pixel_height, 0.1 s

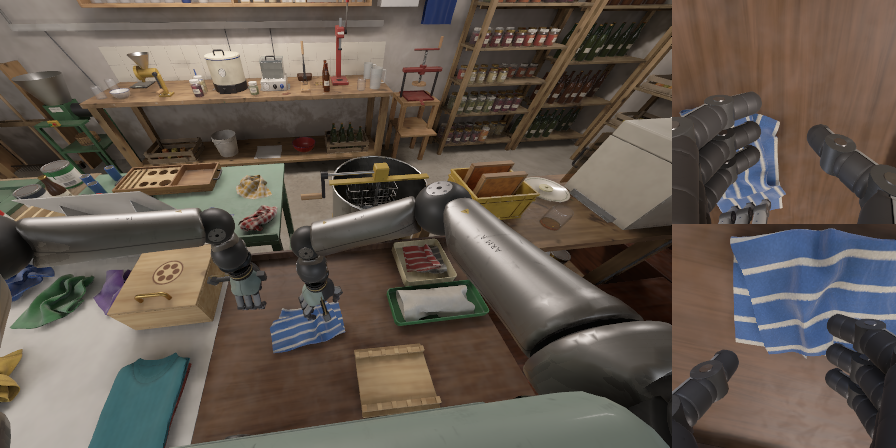R -42 700 306, 7 100 3, -92 7 -39, 65, tips 0 -44 145, 23 39 147, 0 39 147, -23 39 147. L -242 650 315, 0 100 4, -6 -4 100, 34, tips 0 27 145, 23 -25 147, 0 -25 146, -23 -25 147. Base. Camera 778, 0 73 69, 100 0 0

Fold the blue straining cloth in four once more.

R325303073501494499493t500502500i500498500m500497500r500498500 L263295111502497501493t500494498i500503499m500503499r500504498 B500500500
